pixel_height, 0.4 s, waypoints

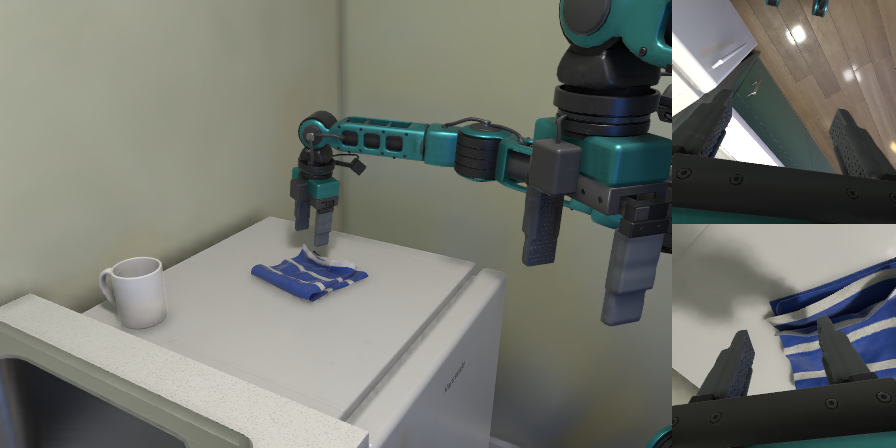R -55 449 1070, -10 99 9, 55 12 -82, 62. L 194 222 428, 0 100 0, 28 0 -96, 94. Camera 511, -1 38 93, 100 1 0

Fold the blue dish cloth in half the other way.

R314237063494488493523 L576275289
